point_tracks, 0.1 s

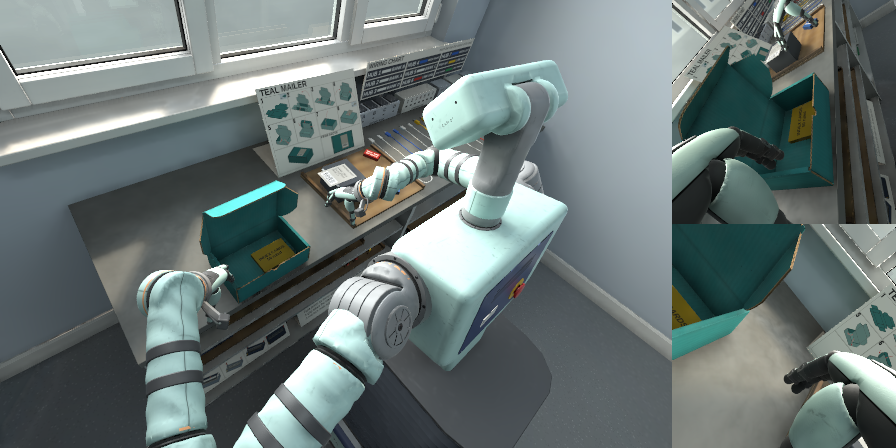R 12 -32 963, -14 65 74, -73 -58 37, 81, tips 13 -10 103, 18 89 104, 4 89 105. L -246 157 701, -14 65 75, -18 73 -66, 81, tips 13 11 103, 18 -89 104, 3 -89 105. Base. Camera 1537, 14 -65 -75
0: (346.1, 181.2, 0.874)
1: (352.0, 221.9, 0.945)
2: (326.7, 202.4, 0.982)
3: (0.013, -0.010, 0.103)
4: (0.018, 0.089, 0.104)
5: (0.004, 0.089, 0.105)
10: (211.2, 265.7, 0.611)
11: (208.9, 318.5, 0.668)
12: (228.7, 277.0, 0.734)
13: (0.013, 0.011, 0.103)
14: (0.018, -0.089, 0.104)
15: (0.003, -0.089, 0.105)
base: (0.000, 0.000, 0.000)

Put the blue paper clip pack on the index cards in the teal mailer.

0: (359.8, 169.2, 0.903)
1: (365.9, 208.6, 0.977)
2: (338.8, 191.8, 1.008)
4: (0.017, 0.089, 0.104)
5: (0.004, 0.088, 0.105)
10: (211.3, 265.4, 0.611)
11: (209.0, 318.3, 0.668)
12: (228.7, 276.8, 0.734)
13: (0.013, 0.011, 0.104)
14: (0.017, -0.089, 0.104)
